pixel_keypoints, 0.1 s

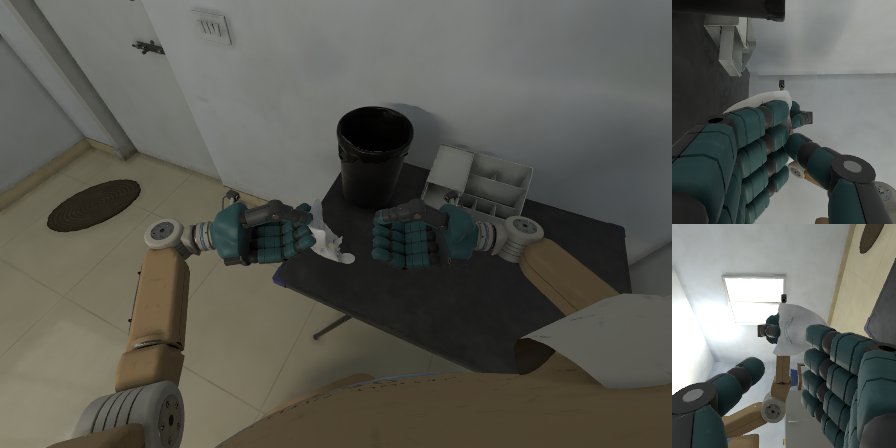R 105 9 617, -99 -8 6, 0 59 81, 45, tips 0 -37 180, 43 34 183, 14 34 183, -14 34 183, -43 34 183. L -75 -1 622, 99 -14 8, -2 -58 -81, 0, tips 0 14 181, 43 -5 184, 14 -5 184, -14 -5 184, -43 -5 184. Camera 1488, 0 -59 -81

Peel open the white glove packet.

R613513504557492498552519507t500500500i500500500m500500500r500500500l500500500 L409522523464504538464512537t500472485i500512494m500512494r500513494l500512494
